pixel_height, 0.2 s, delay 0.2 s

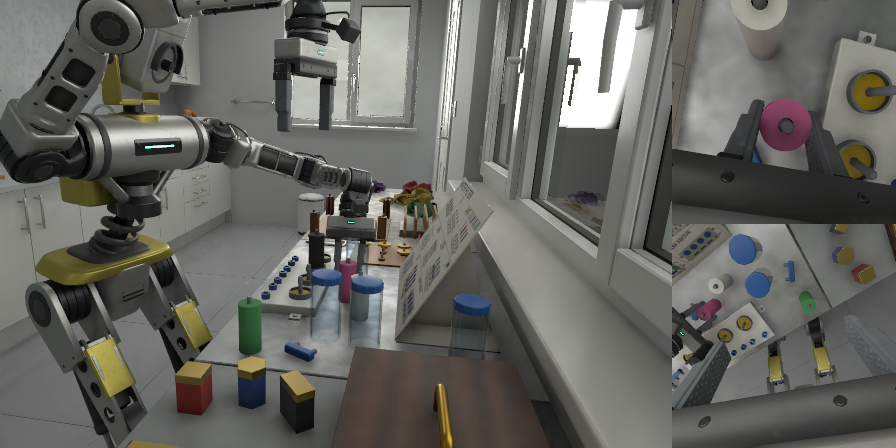R -47 20 748, 0 100 0, -49 0 -87, 110. L 38 348 974, -7 91 -42, -99 0 16, 38. Base. Camera 420, 1 24 97, 100 -3 0

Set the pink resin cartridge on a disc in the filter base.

L344254108500500500490 B500500500
